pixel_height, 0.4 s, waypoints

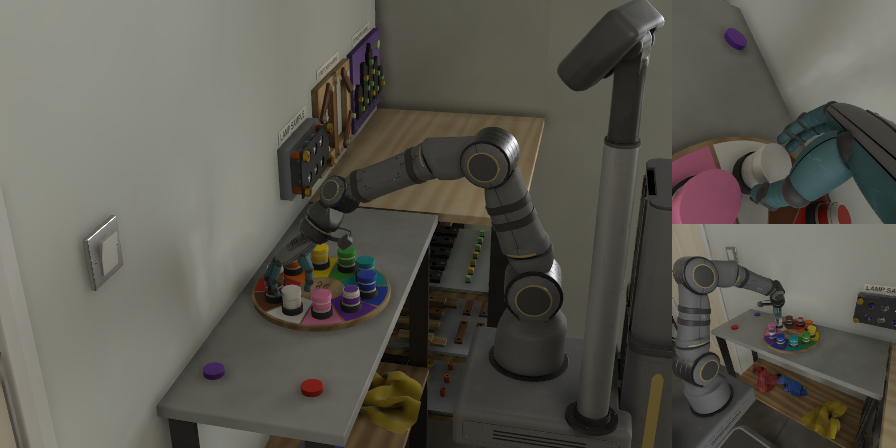R -119 889 1536, -2 100 1, -98 -2 -22, 48, tips 13 9 105, 17 69 106, 3 70 105. Base. Camera 952, -2 44 90, 100 4 0

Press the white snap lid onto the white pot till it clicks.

R290282077499499499474t500514500i501485500m500485500 B500500500
